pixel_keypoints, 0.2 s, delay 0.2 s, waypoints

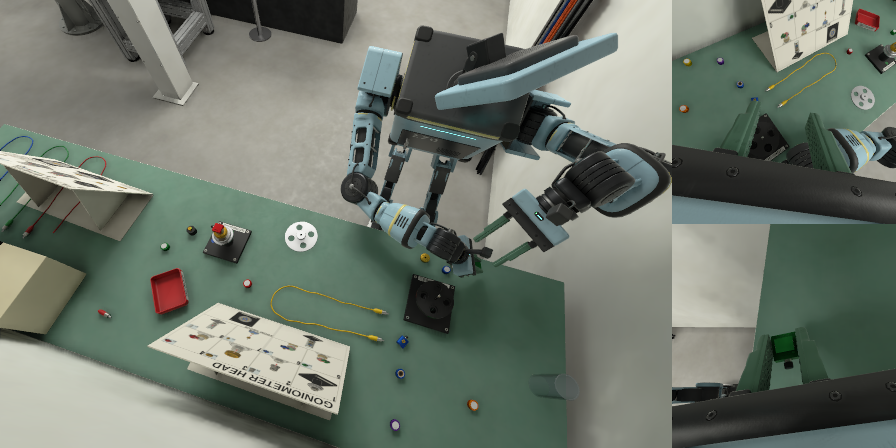R 440 129 981, 72 35 60, -7 89 -44, 25. L 307 51 631, -64 60 48, -47 -80 38, 48. Base. Camera 986, 3 -43 -90

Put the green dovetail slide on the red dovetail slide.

R589521492610542481609556486 L708481501640516501662558501 B500500500
